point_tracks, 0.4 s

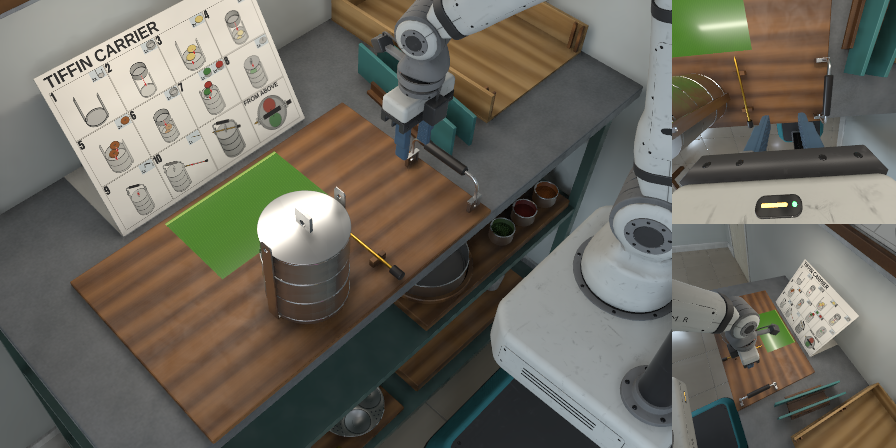R 122 -127 1268, -1 62 78, 72 -54 43, 40. Base. Camera 1105, 0 -62 -79
0: (418.9, 84.6, 1.174)
1: (399.2, 151.6, 1.255)
2: (425.0, 132.9, 1.280)
base: (0.000, 0.000, 0.000)

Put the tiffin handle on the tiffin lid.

0: (451.1, 82.8, 1.241)
1: (430.8, 146.3, 1.322)
2: (454.7, 128.5, 1.348)
